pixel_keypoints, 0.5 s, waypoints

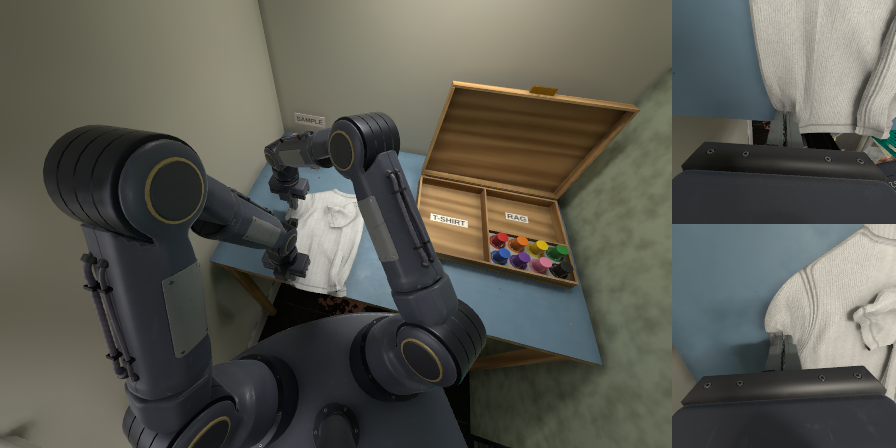R -141 -62 838, 0 54 84, 96 23 -14, 2. L -126 147 720, 0 54 84, 96 22 -14, 3. Base. Head -15 57. Camera 705, 0 -54 -84

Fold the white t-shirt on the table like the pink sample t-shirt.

R466424446465462452468464455 L454547478460575484455572481 B500500500 E501500
